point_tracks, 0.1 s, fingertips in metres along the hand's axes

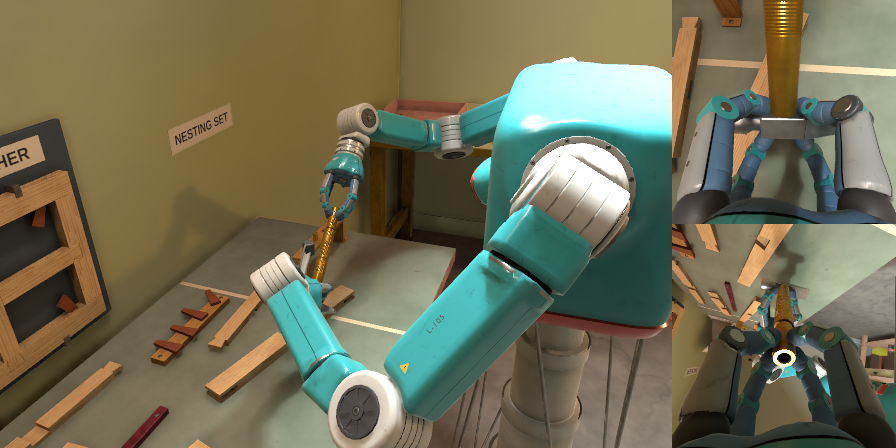R -3 -21 1080, -23 93 -27, 70 -3 -72, 12, tips 0 -12 122, 13 0 121, 0 13 122, -13 0 122. L -50 158 1020, 18 32 93, 84 -54 2, 28, tips 0 21 122, 22 0 121, 0 -21 121, -21 0 121. Base. Camera 1482, -4 -89 -45
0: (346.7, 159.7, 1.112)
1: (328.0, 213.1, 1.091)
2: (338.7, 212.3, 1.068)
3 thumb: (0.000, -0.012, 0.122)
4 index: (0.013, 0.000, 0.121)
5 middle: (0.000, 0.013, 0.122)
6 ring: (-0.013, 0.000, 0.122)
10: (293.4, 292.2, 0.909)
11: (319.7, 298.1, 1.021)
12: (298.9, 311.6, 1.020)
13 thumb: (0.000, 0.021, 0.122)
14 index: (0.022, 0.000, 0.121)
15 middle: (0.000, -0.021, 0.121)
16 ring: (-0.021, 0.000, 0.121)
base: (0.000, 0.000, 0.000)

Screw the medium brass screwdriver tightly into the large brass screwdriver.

0: (346.8, 159.9, 1.112)
1: (331.7, 213.9, 1.089)
2: (335.0, 211.9, 1.071)
3 thumb: (0.000, 0.007, 0.109)
4 index: (-0.014, 0.000, 0.103)
5 middle: (0.000, -0.015, 0.102)
6 ring: (0.014, 0.000, 0.102)
10: (293.4, 292.3, 0.907)
11: (316.4, 299.8, 1.019)
12: (302.3, 309.1, 1.019)
13 thumb: (0.002, -0.006, 0.105)
14 index: (-0.018, 0.008, 0.087)
15 middle: (0.011, 0.009, 0.101)
16 ring: (0.010, 0.010, 0.100)
